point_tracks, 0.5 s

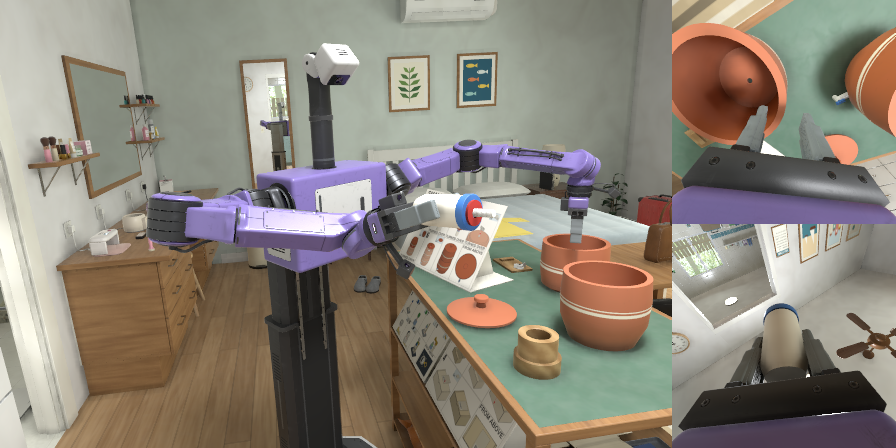R 163 -26 697, 59 -22 -78, 75 -21 63, 51. L 710 36 1339, 6 97 25, -49 24 -84, 46. Base. Camera 601, -6 -97 -25
0: (388.4, 223.4, 0.791)
1: (426.8, 210.3, 0.675)
2: (454.7, 201.9, 0.719)
10: (578.1, 195.4, 1.309)
11: (574.6, 238.4, 1.311)
12: (575.6, 232.4, 1.367)
base: (0.000, 0.000, 0.000)

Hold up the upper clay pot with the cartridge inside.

0: (388.4, 223.2, 0.791)
1: (428.9, 209.4, 0.678)
2: (452.8, 202.2, 0.716)
10: (575.6, 221.3, 1.331)
11: (572.4, 263.6, 1.332)
12: (573.3, 256.7, 1.388)
